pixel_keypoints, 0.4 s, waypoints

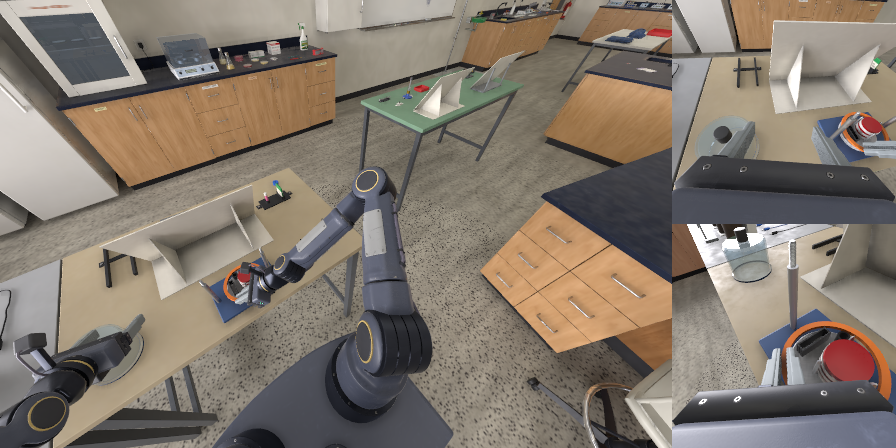R -302 234 707, -78 50 38, -16 -74 66, 7. L -502 239 512, -32 -19 93, 92 -29 25, 81. Base. Head -37 49. Camera 742, 0 -66 -75

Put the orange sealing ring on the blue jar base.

R428584504403613506404605498 L241717500 B500500500 E500500
